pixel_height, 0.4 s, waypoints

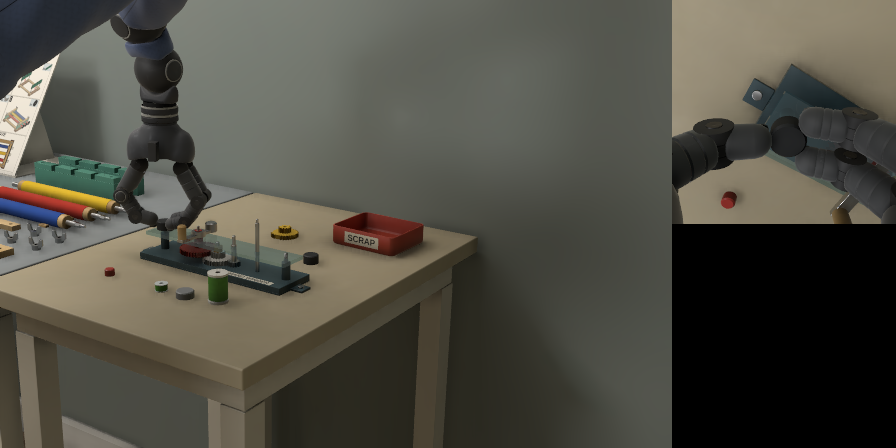R -281 456 1482, -1 100 0, 99 1 -10, 16, tips 0 -20 157, 15 19 158, -15 19 159. Base. Camera 506, 1 29 96, 100 -2 0

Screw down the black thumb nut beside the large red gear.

R162225051499593499484t500505498i500497499m500496498 B500500500
